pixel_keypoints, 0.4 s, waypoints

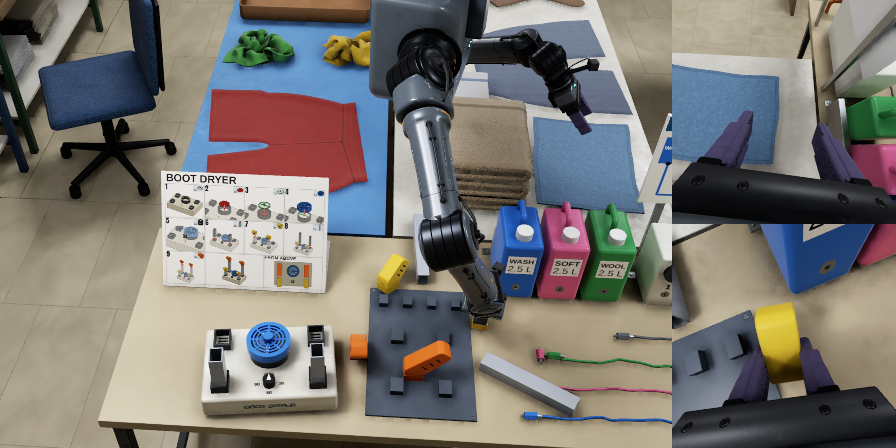R 359 208 1923, 16 20 97, 96 20 -20, 37. L 650 -272 2053, 60 66 45, -23 68 -70, 70. Base. Camera 2383, 0 -72 -69

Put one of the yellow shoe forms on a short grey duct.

R647600483642607483651610486 L724293500 B500500500
